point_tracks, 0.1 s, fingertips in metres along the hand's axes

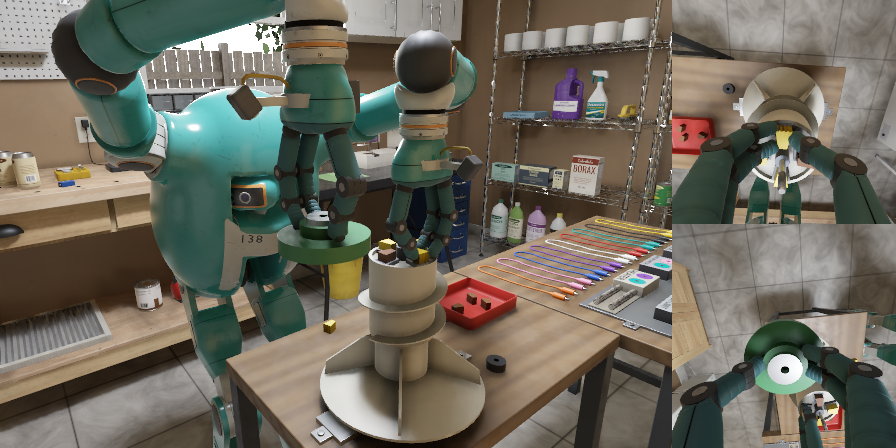R -15 -5 450, 2 95 30, -56 -23 80, 39, tips 0 -29 145, 12 27 146, -12 29 146. L 112 31 601, 2 96 29, -80 20 -57, 10, tips 0 13 145, 12 -15 146, -12 -12 146. Base. Camera 459, -3 -96 -29
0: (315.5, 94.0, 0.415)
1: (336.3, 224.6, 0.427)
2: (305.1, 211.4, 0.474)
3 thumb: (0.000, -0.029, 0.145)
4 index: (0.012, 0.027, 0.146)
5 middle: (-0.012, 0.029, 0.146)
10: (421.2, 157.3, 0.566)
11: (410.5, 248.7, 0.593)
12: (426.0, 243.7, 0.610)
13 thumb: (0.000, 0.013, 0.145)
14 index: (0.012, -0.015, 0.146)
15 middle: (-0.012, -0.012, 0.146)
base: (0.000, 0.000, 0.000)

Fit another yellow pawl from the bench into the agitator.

0: (315.3, 93.7, 0.415)
1: (331.7, 222.5, 0.433)
2: (308.6, 212.7, 0.468)
3 thumb: (0.000, -0.002, 0.135)
4 index: (0.012, 0.010, 0.141)
5 middle: (-0.012, 0.006, 0.138)
10: (421.1, 158.0, 0.567)
11: (413.1, 248.5, 0.596)
12: (423.4, 245.2, 0.607)
13 thumb: (0.000, 0.010, 0.144)
14 index: (0.012, -0.012, 0.145)
15 middle: (-0.012, -0.010, 0.146)
